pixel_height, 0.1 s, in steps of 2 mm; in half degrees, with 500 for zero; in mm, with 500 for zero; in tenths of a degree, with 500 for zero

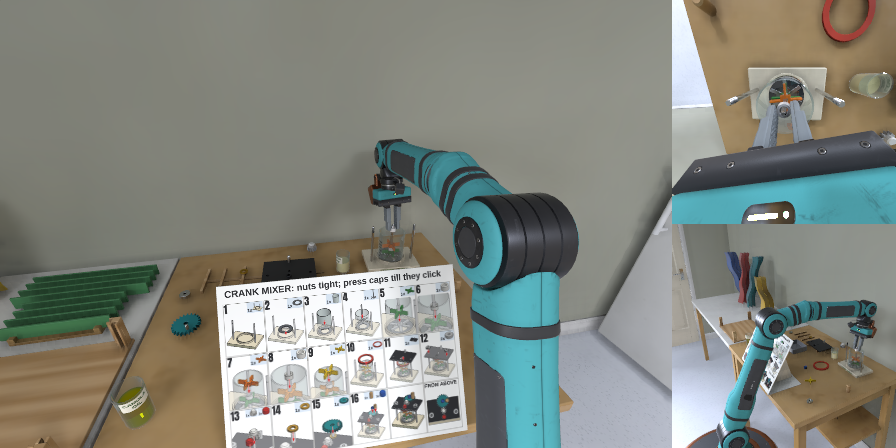R 177 455 848, 7 98 -20, -94 0 -33, 19. Base. Camera 1393, 0 47 88, 100 1 0

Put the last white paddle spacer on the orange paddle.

R390235450500500500492 B500500500
